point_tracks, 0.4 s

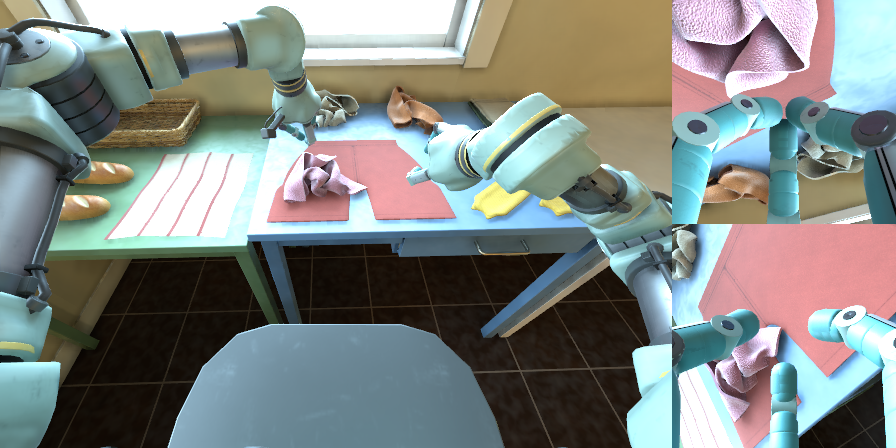R 175 -112 501, -5 -15 99, 5 99 15, 35, tips 0 -26 146, 22 13 146, -22 13 146. L -70 -206 625, 6 30 95, -100 -1 7, 3, tips 0 10 147, 8 -5 146, -8 -5 146. Base. Head 0 49. Camera 1294, 0 -66 -75
0: (462.9, 156.5, 0.382)
1: (429.2, 147.5, 0.496)
2: (429.0, 177.5, 0.505)
3: (0.000, -0.026, 0.146)
4: (0.022, 0.013, 0.146)
5: (-0.022, 0.013, 0.146)
10: (293.7, 95.8, 0.511)
11: (299.7, 134.4, 0.626)
12: (309.6, 134.3, 0.624)
13: (0.000, 0.010, 0.147)
14: (0.008, -0.005, 0.146)
15: (-0.008, -0.005, 0.146)
base: (0.000, 0.000, 0.000)
head: (0.001, 0.850)

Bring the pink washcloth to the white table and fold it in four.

0: (440.2, 142.3, 0.396)
1: (413.3, 143.9, 0.514)
2: (412.9, 168.9, 0.518)
3: (0.000, -0.021, 0.145)
4: (0.017, 0.009, 0.145)
5: (-0.017, 0.009, 0.144)
10: (281.4, 96.2, 0.491)
11: (279.1, 130.0, 0.611)
12: (309.2, 135.9, 0.604)
13: (0.000, 0.034, 0.147)
14: (0.028, -0.016, 0.147)
15: (-0.029, -0.017, 0.147)
head: (-0.001, 0.850)
